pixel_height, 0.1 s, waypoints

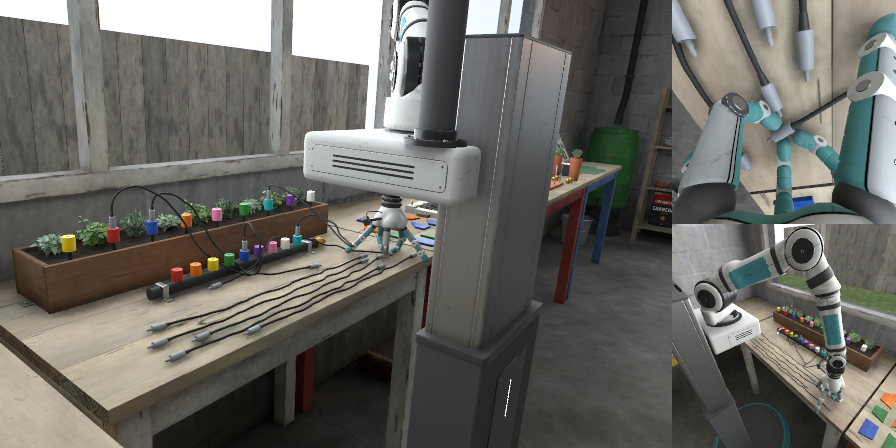R 175 455 1395, 0 100 0, 24 0 97, 21, tips 0 -19 133, 111 -36 131, 11 15 132, -11 15 133, -113 -37 129. Base. Camera 455, 1 25 97, 100 -5 0

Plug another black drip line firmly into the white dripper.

R387254000500500500496t500504500i502499498m498498500r502497500l500500500 B500500500
